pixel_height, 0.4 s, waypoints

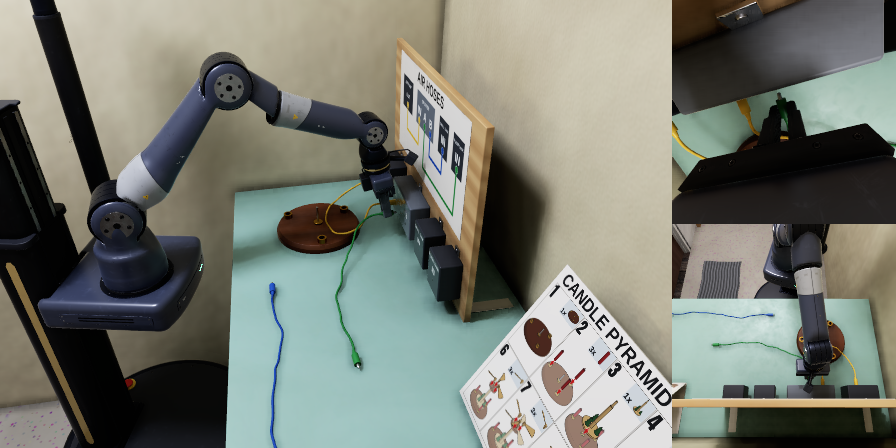R 98 695 1143, 18 98 3, 15 1 -99, 12. Base. Camera 776, -2 54 84, 100 4 0

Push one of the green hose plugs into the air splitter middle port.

R389209081500500500488
